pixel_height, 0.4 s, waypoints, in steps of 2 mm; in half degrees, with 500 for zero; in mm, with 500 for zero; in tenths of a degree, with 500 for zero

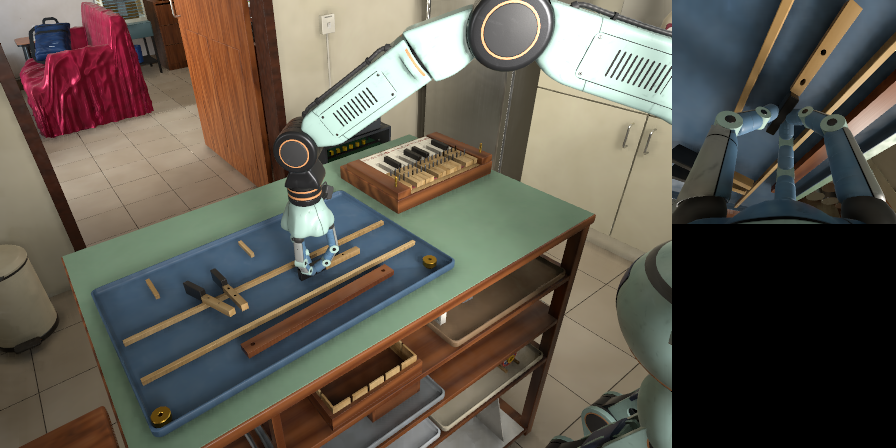R -76 564 719, 0 100 0, 60 0 -80, 7, tips 0 -15 146, 7 7 144, -6 7 145. Base. Camera 1415, -3 55 84, 100 5 0

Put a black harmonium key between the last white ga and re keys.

R313239452500504499493t500515493i493489495m509488492 B500500500
